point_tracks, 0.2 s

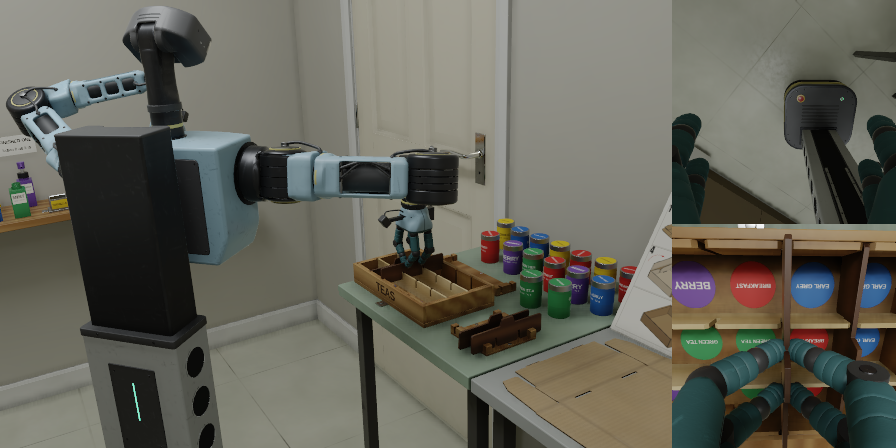R 181 85 1541, 3 94 34, -48 -29 83, 0, tips 19 -5 130, 19 9 131, -19 8 131, -19 -6 130. L -414 -147 1668, 7 95 31, 93 6 -37, 112, tips 19 66 131, 19 -66 131, -19 -66 131, -19 66 131. Base. Camera 649, -7 -95 -31
0: (412.9, 210.6, 1.500)
1: (415.0, 260.6, 1.532)
2: (410.1, 257.7, 1.549)
3: (0.019, -0.005, 0.130)
4: (0.019, 0.009, 0.131)
5: (-0.019, 0.008, 0.131)
6: (-0.019, -0.006, 0.130)
10: (164.4, 117.7, 1.631)
11: (193.4, 165.7, 1.643)
12: (149.9, 164.4, 1.692)
13: (0.019, 0.066, 0.131)
14: (0.019, -0.066, 0.131)
15: (-0.019, -0.066, 0.131)
16: (-0.019, 0.066, 0.131)
base: (0.000, 0.000, 0.000)

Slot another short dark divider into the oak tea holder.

0: (412.5, 217.0, 1.503)
1: (415.0, 266.6, 1.536)
2: (410.0, 263.7, 1.553)
3: (0.019, 0.014, 0.119)
4: (0.019, -0.022, 0.111)
5: (-0.019, -0.022, 0.110)
6: (-0.019, 0.022, 0.111)
10: (164.4, 117.7, 1.631)
11: (193.4, 165.7, 1.644)
12: (149.9, 164.4, 1.692)
